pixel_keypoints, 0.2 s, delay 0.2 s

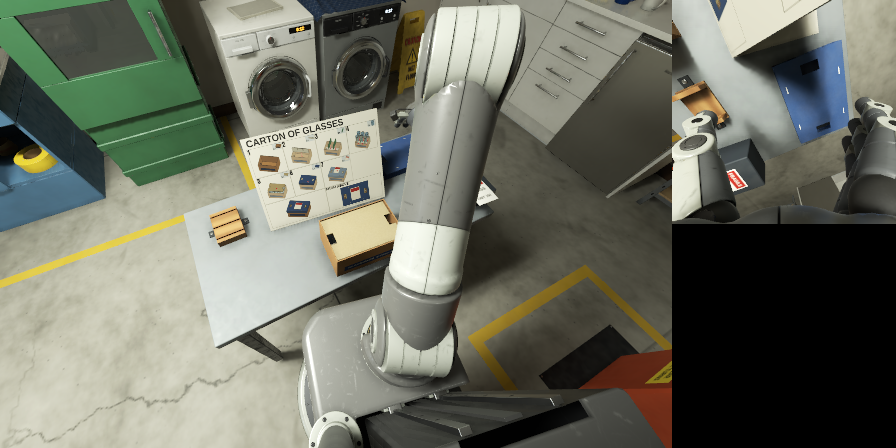R 249 -259 894, -4 41 91, -4 -91 40, 152, tips 0 -102 171, 30 99 173, 0 100 172, -30 100 173. Base. Camera 772, 0 -54 -84

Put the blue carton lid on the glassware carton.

R583331585581401560561352571t500499500i500500500m500500500r500500499 B500500500
